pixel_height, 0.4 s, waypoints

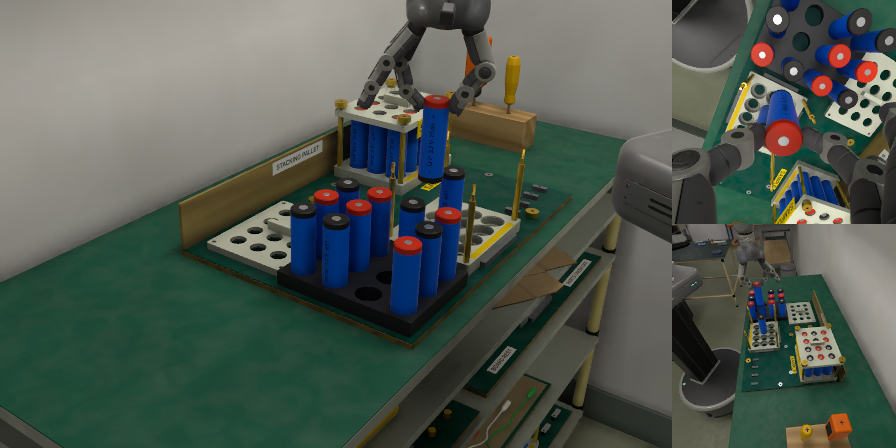R 151 341 1071, -4 100 0, -98 -4 20, 30, tips 0 -28 175, 30 98 175, 0 25 177, -30 99 175. Base. Camera 623, 1 45 89, 100 -2 0

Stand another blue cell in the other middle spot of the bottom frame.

R473077283501540499486t500526489i500500500m500461481r500500500 B500500500
